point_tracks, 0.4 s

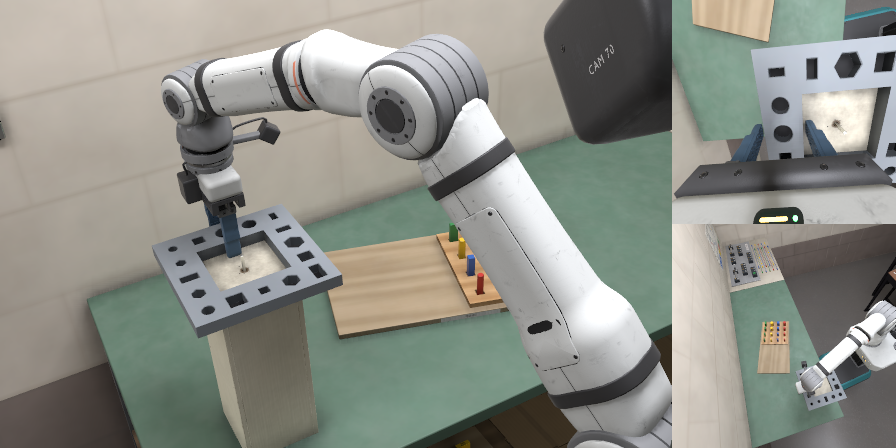R -159 17 1132, 8 82 57, 45 48 -76, 60. Camera 1738, -7 -82 -56
0: (209.2, 162.3, 1.064)
1: (214.4, 221.4, 1.162)
2: (233.4, 248.9, 1.101)

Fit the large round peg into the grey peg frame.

0: (207.2, 150.1, 1.053)
1: (212.6, 210.7, 1.152)
2: (231.7, 237.9, 1.091)
